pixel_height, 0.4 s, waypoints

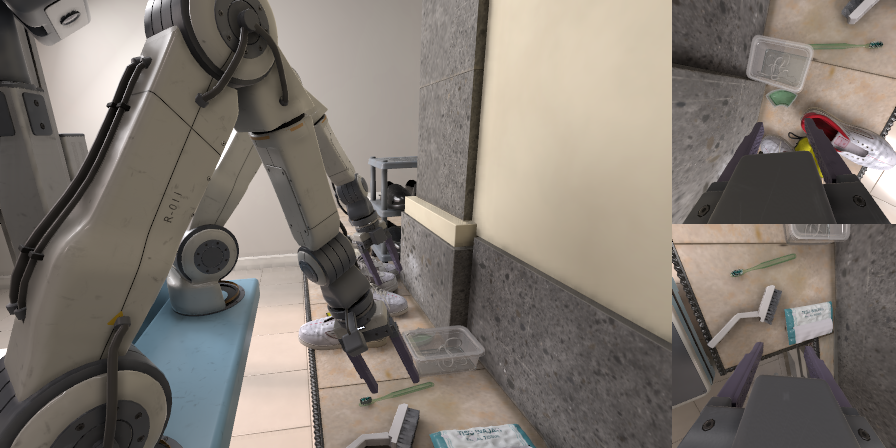R 79 393 454, 40 91 5, 91 -39 -15, 60. L 125 365 807, 37 93 -1, -83 32 -46, 60. Camera 579, -1 27 96, 100 3 0

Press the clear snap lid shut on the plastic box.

done
